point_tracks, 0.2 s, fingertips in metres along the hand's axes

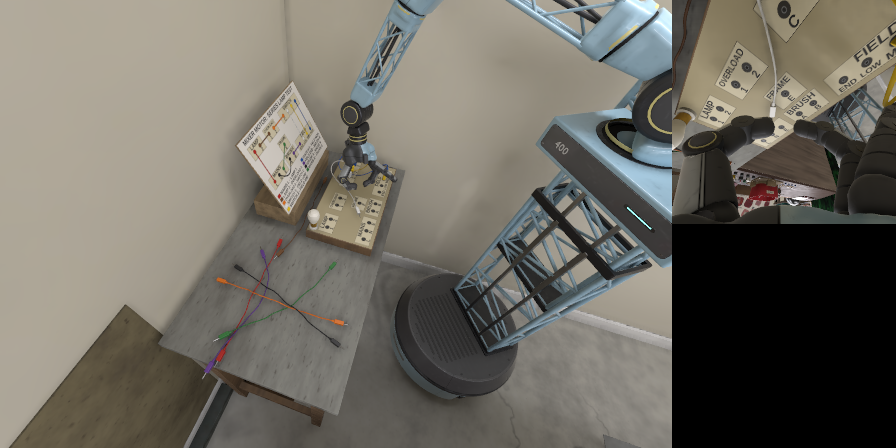R 90 -140 1131, 8 79 60, 94 -26 22, 23, tips 0 -24 158, 30 125 157, 0 22 160, -30 126 156. Base. Camera 1732, 6 -61 -79
0: (357.9, 155.9, 1.059)
1: (353.7, 187.0, 1.126)
2: (364.3, 184.3, 1.136)
3 thumb: (0.000, -0.024, 0.158)
4 index: (0.030, 0.125, 0.157)
5 middle: (0.000, 0.022, 0.160)
6 ring: (-0.030, 0.126, 0.156)
base: (0.000, 0.000, 0.000)

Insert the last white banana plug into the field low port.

0: (356.3, 164.6, 1.066)
1: (353.0, 196.7, 1.122)
2: (364.0, 194.4, 1.129)
4 index: (0.030, 0.124, 0.157)
